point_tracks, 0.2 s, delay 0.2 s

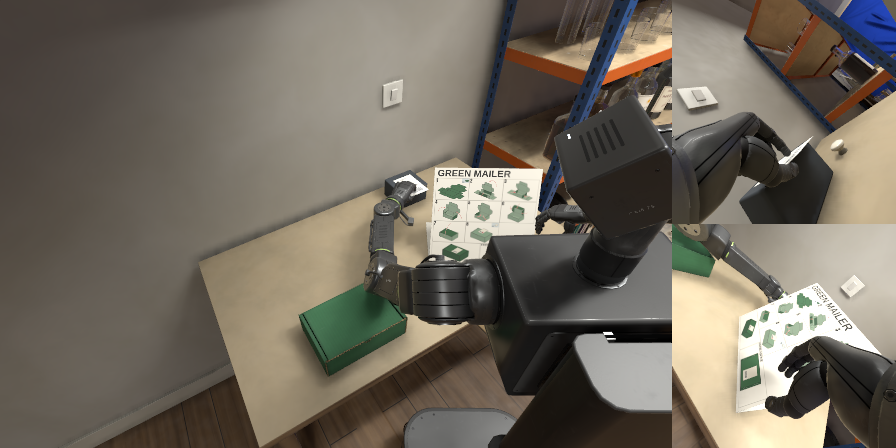R 580 28 976, -3 66 75, -74 -52 43, 35, tips 13 15 104, 17 63 105, 4 63 105, -11 64 102, -23 66 92. L 275 -110 1279, 47 1 88, -30 94 14, 4, tips 13 -27 104, 13 -51 105, 5 -36 63, -8 -34 55, -18 -33 50. Base. Camera 1672, -8 -73 -68
0: (570.6, 202.3, 0.886)
1: (557.6, 238.7, 0.964)
2: (537.7, 228.0, 0.988)
3: (0.013, 0.015, 0.104)
4: (0.017, 0.063, 0.105)
5: (0.004, 0.063, 0.105)
6: (-0.011, 0.064, 0.102)
7: (-0.023, 0.066, 0.092)
10: (401.8, 188.8, 1.173)
11: (410.9, 195.3, 1.280)
12: (413.1, 188.9, 1.277)
13: (0.013, -0.027, 0.104)
14: (0.013, -0.051, 0.105)
15: (0.005, -0.036, 0.063)
16: (-0.008, -0.034, 0.055)
17: (-0.018, -0.033, 0.050)
base: (0.000, 0.000, 0.000)

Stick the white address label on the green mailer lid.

0: (570.6, 202.3, 0.886)
1: (557.7, 238.7, 0.964)
2: (537.7, 228.0, 0.988)
4: (0.018, 0.063, 0.105)
5: (0.004, 0.062, 0.105)
10: (401.6, 188.7, 1.172)
11: (410.9, 194.7, 1.280)
12: (412.8, 189.3, 1.277)
13: (0.012, -0.030, 0.104)
14: (0.013, -0.048, 0.105)
15: (0.005, -0.036, 0.062)
16: (-0.009, -0.034, 0.056)
17: (-0.018, -0.033, 0.049)
